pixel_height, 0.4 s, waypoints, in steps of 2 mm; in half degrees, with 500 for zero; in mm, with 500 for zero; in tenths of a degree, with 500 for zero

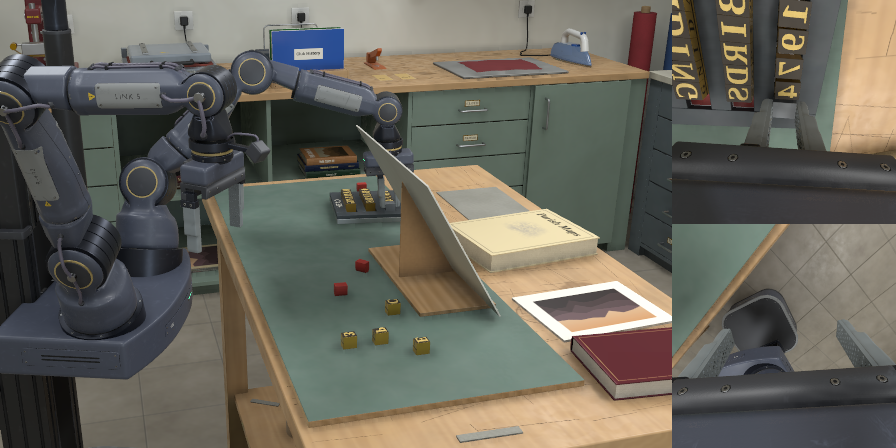R -188 493 1260, -1 100 0, -43 0 -90, 110. L 128 673 1912, 6 100 -1, 99 -6 11, 23. Base. Camera 1587, 0 36 93, 100 0 0

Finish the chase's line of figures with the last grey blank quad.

R215230547 L388200455499500506477 B500500500
